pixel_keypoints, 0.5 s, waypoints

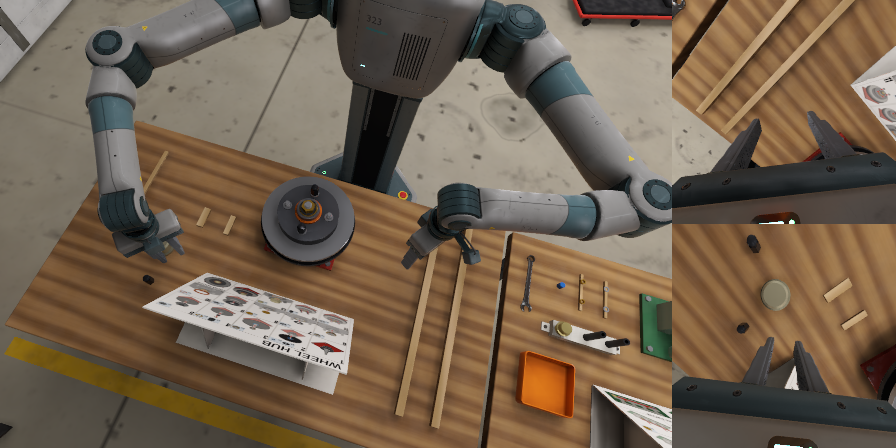R -416 74 965, -5 39 92, 88 -43 23, 34. L 205 70 927, -6 39 92, -80 53 -28, 80. Base. Camera 1044, 6 -39 -92

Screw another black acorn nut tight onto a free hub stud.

R281551506298587501308558510 L598515500568559500598525500 B500500500
